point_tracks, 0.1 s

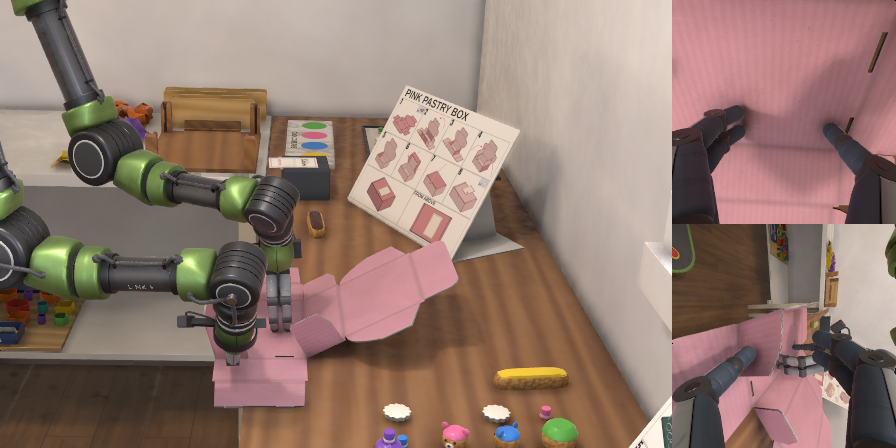R -171 157 1679, -17 6 98, -4 -100 6, 60, tips 0 -39 146, 12 38 147, -12 38 147. L -96 154 1860, 5 94 34, -2 -34 94, 84, tips 0 51 146, 12 -50 147, -12 -49 147. Base. Camera 1690, 3 -93 -36
0: (233.9, 323.1, 1.561)
1: (229.3, 345.8, 1.677)
2: (227.7, 295.6, 1.682)
3: (0.000, -0.039, 0.146)
4: (0.012, 0.038, 0.147)
5: (-0.012, 0.038, 0.147)
10: (276.3, 247.1, 1.819)
11: (281.5, 297.9, 1.909)
12: (280.0, 322.5, 1.811)
13: (0.000, 0.051, 0.146)
14: (0.012, -0.050, 0.147)
15: (-0.012, -0.049, 0.147)
base: (0.000, 0.000, 0.000)

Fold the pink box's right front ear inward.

0: (251.4, 301.4, 1.602)
1: (240.1, 332.4, 1.710)
2: (235.2, 283.5, 1.721)
3: (0.000, -0.040, 0.146)
10: (274.5, 255.1, 1.825)
11: (279.4, 305.0, 1.916)
12: (278.2, 330.6, 1.817)
13: (0.000, 0.049, 0.146)
14: (0.012, -0.055, 0.148)
15: (-0.012, -0.050, 0.147)
